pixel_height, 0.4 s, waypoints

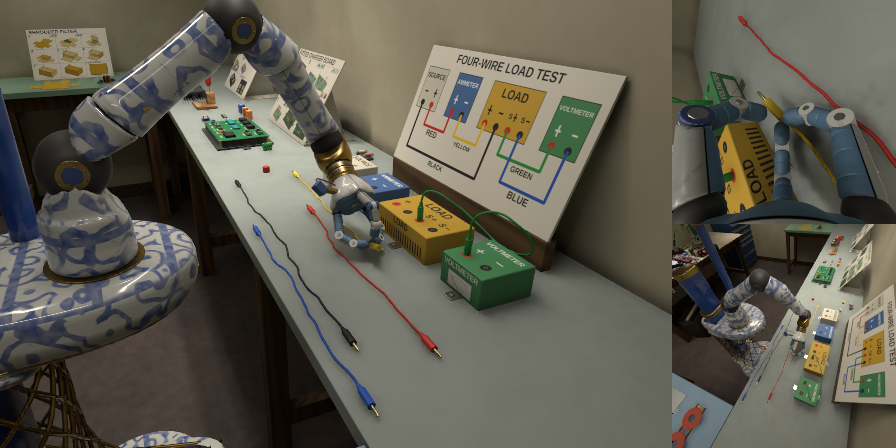R 66 442 848, 34 60 -72, -26 80 54, 15, tips 0 -29 132, 9 2 135, -9 2 135. Base. Camera 474, 0 43 91, 100 0 0

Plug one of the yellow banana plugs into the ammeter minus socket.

R367230057499501500496t500508496i481492483m519492483 B500500500
